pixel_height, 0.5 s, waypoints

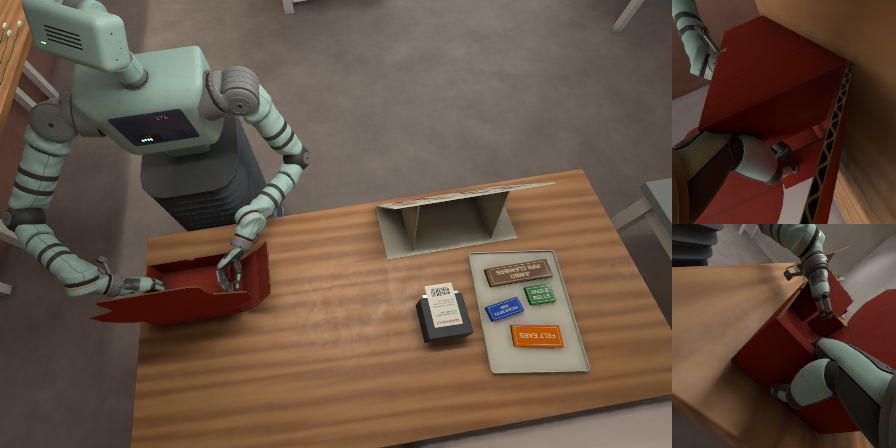R -585 1029 279, 4 100 0, 100 -4 8, 3, tips 12 35 103, 18 50 103, 4 52 103. L -337 995 275, 26 40 -88, 94 12 33, 0, tips 13 -33 104, 17 -42 105, 4 -44 105. Base. Camera 1053, -4 90 43, 100 4 0

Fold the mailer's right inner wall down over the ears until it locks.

R156290020500500500497t505527485i499486494m500495498 L233288057500500500500t508472485i500514493m500514491 B500500500
